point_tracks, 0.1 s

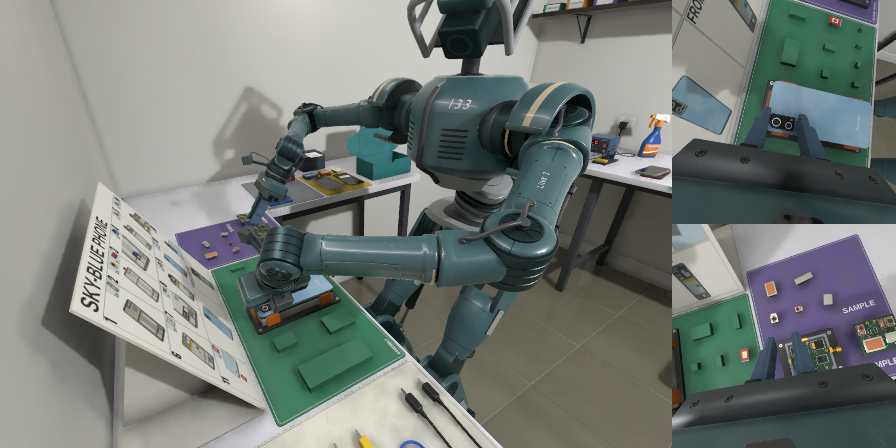R -224 -17 875, -49 86 14, -45 -39 80, 22. L -130 148 617, -28 51 81, 86 -25 45, 37. Base. Camera 454, -2 -89 -45
0: (273.5, 178.0, 0.859)
1: (254.9, 219.7, 0.858)
2: (251.0, 213.9, 0.892)
10: (274.9, 276.2, 0.519)
11: (280.9, 294.7, 0.629)
12: (252.8, 305.2, 0.604)
base: (0.000, 0.000, 0.000)

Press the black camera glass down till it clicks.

10: (274.7, 274.7, 0.518)
11: (280.7, 293.5, 0.628)
12: (252.6, 304.0, 0.603)
